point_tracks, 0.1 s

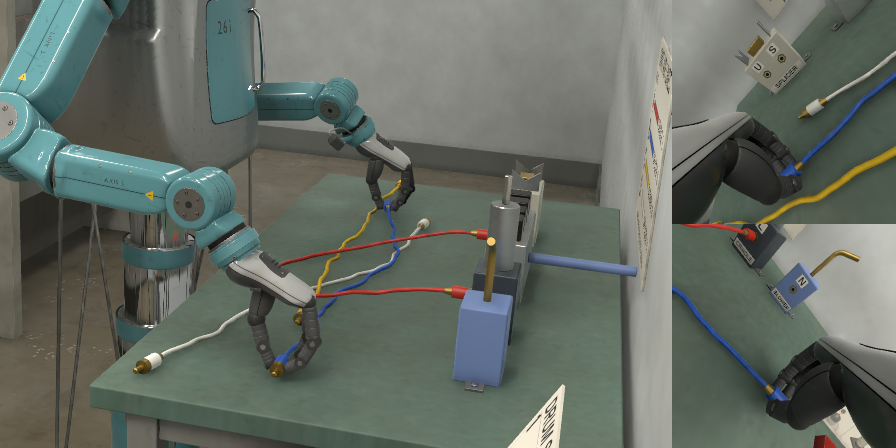R -66 167 1318, -5 99 16, 98 8 -16, 12, tips 15 32 124, 21 59 125, 4 59 125. L 100 -40 2039, -3 91 41, -100 -2 -2, 12, tips 15 -33 124, 21 -59 125, 4 -60 125. Base. Camera 567, 6 -96 -29
0: (285.3, 262.9, 1.298)
1: (268.6, 357.2, 1.321)
2: (293.7, 359.8, 1.315)
3: (0.015, 0.032, 0.124)
4: (0.021, 0.059, 0.125)
5: (0.004, 0.059, 0.125)
10: (390.7, 142.4, 1.990)
11: (379.0, 201.8, 2.038)
12: (395.8, 202.2, 2.039)
13: (0.015, -0.033, 0.124)
14: (0.021, -0.059, 0.125)
15: (0.004, -0.060, 0.125)
base: (0.000, 0.000, 0.000)

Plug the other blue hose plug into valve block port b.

0: (285.5, 242.5, 1.291)
1: (273.2, 338.2, 1.312)
2: (289.5, 339.7, 1.309)
3: (0.017, 0.054, 0.116)
4: (0.020, 0.045, 0.120)
5: (0.005, 0.051, 0.122)
10: (391.7, 128.7, 1.982)
11: (383.2, 188.7, 2.031)
12: (393.7, 188.9, 2.031)
13: (0.016, -0.046, 0.120)
14: (0.021, -0.051, 0.122)
15: (0.004, -0.056, 0.124)
